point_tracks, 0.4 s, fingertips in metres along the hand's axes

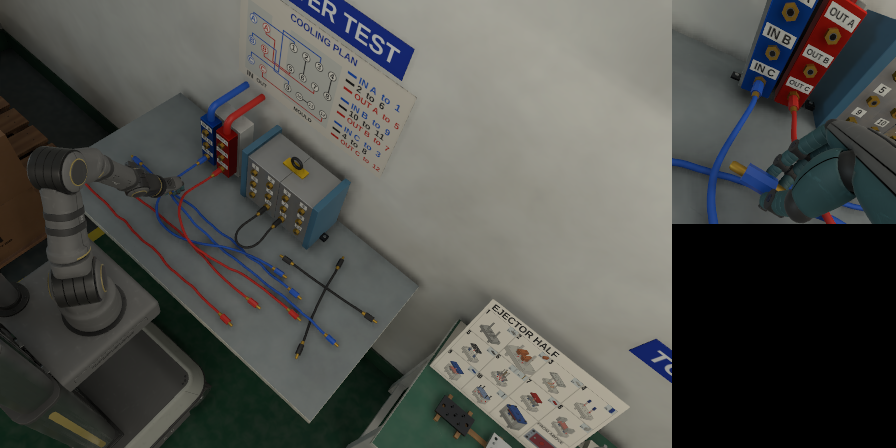R -510 -102 1507, -34 27 90, 86 -31 41, 10, tips 11 24 105, 19 47 106, 3 46 106. Base. Camera 1392, 19 -50 -84
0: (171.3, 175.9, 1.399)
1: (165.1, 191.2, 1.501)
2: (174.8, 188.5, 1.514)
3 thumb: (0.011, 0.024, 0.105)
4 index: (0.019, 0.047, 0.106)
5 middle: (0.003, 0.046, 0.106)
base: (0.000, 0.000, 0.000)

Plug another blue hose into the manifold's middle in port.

0: (171.5, 170.8, 1.397)
1: (167.3, 185.0, 1.503)
2: (174.1, 184.2, 1.510)
3 thumb: (0.015, 0.049, 0.096)
4 index: (0.017, 0.031, 0.098)
5 middle: (0.004, 0.036, 0.102)
